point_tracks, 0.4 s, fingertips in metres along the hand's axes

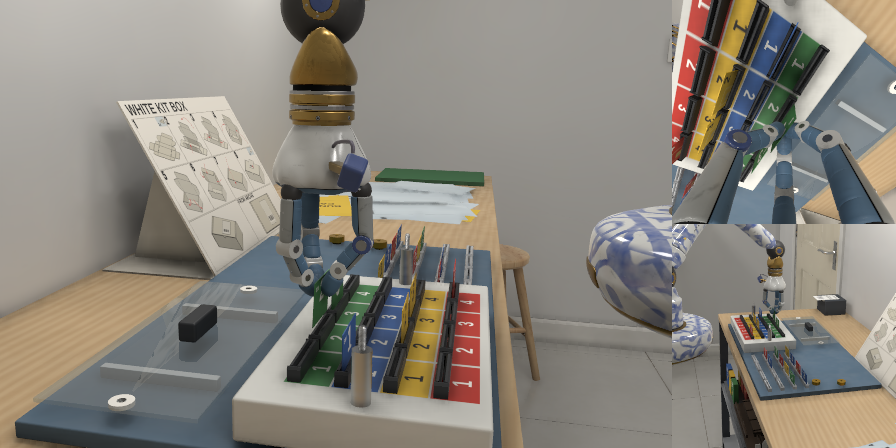R -15 54 623, -2 98 20, -98 -6 21, 0, tips 0 -7 147, 6 4 146, -6 4 146. Base. Camera 298, 2 -98 -21
0: (320.5, 153.9, 0.599)
1: (329.3, 280.0, 0.621)
2: (309.1, 278.4, 0.625)
3 thumb: (0.000, -0.007, 0.147)
4 index: (0.006, 0.004, 0.146)
5 middle: (-0.006, 0.004, 0.146)
base: (0.000, 0.000, 0.000)

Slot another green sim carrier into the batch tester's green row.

0: (317.7, 170.1, 0.603)
1: (329.6, 294.6, 0.625)
2: (309.4, 293.4, 0.629)
3 thumb: (0.000, 0.004, 0.141)
4 index: (-0.003, -0.006, 0.139)
5 middle: (0.004, -0.005, 0.138)
